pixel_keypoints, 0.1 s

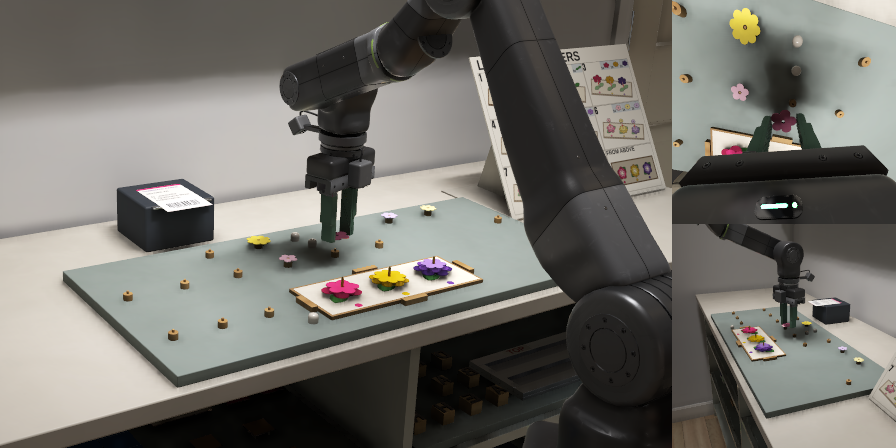R 3 9 1545, -5 94 33, 59 -24 77, 35. Base. Camera 597, 5 -94 -34

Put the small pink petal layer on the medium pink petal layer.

R507396473492521475512508473 B500500500
